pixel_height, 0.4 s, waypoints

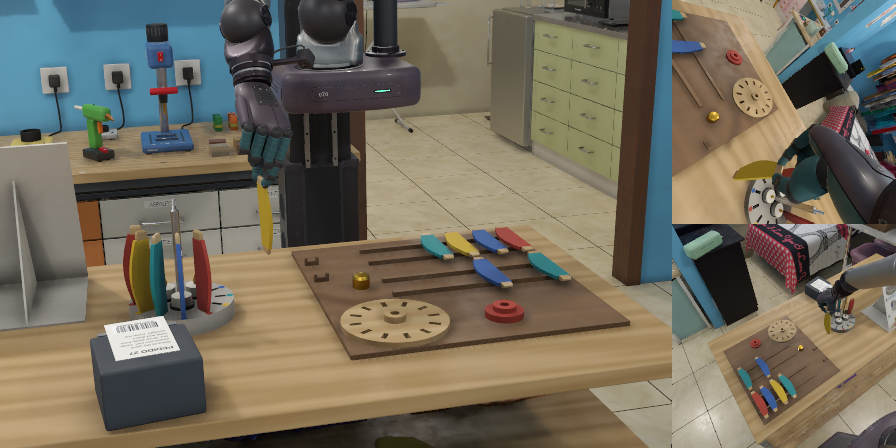R -121 363 1387, -23 97 1, 50 13 -86, 4, tips 15 33 124, 16 60 125, 6 44 65, -10 43 57, -22 41 52. Base. Camera 561, -1 30 95, 100 3 0

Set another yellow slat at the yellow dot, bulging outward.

R223184201486435495496t501506499i501494498m500500500r500499501l500500500 B500500500
